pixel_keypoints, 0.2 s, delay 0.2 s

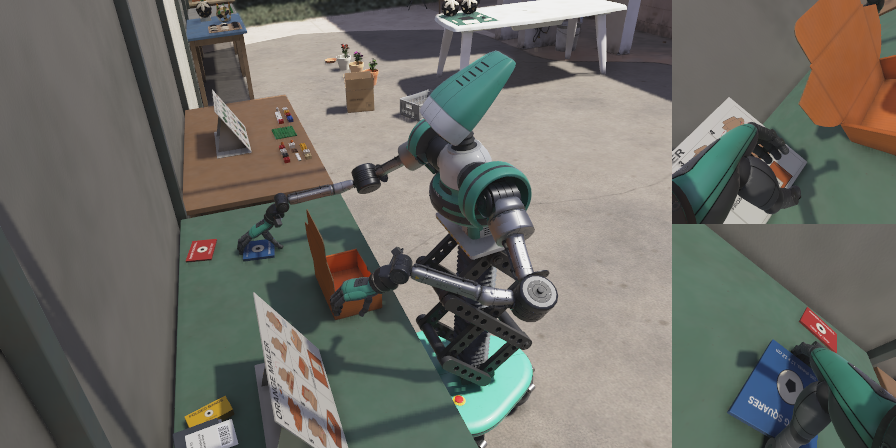R -291 106 2008, 7 85 53, -99 12 -6, 96, tips 15 -32 110, 21 124 113, 4 125 112, -12 125 110, -29 117 92. L 42 237 1436, -13 81 58, 96 24 -12, 47, tips 15 -16 125, 21 -78 126, 4 -78 126, -13 -78 121, -28 -80 109. Base. Camera 1122, -8 -85 -53

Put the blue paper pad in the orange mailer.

R420498498440534498410540498t500505504i500494503m500493506r500492506l501491507 L520577500523629500503621500t500500500i500499500m500500500 B500500500
